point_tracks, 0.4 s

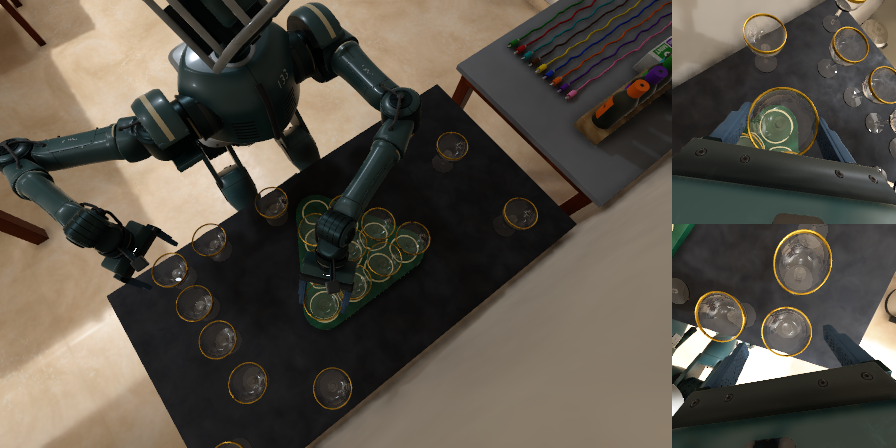R -420 94 898, 23 41 88, -40 86 -30, 104. L -29 177 860, -14 80 58, -97 -22 6, 85. Base. Camera 1044, 1 -33 -94
0: (121.0, 244.0, 0.792)
1: (171.7, 239.5, 0.917)
2: (143.3, 286.4, 0.879)
10: (329.1, 261.5, 0.790)
11: (299.6, 295.7, 0.863)
12: (344.7, 306.3, 0.856)
base: (0.000, 0.000, 0.000)

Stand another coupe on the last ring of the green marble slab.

0: (126.3, 246.6, 0.809)
1: (175.2, 241.9, 0.934)
2: (147.6, 288.1, 0.896)
10: (328.9, 263.1, 0.805)
11: (300.7, 296.4, 0.878)
12: (343.7, 306.8, 0.871)
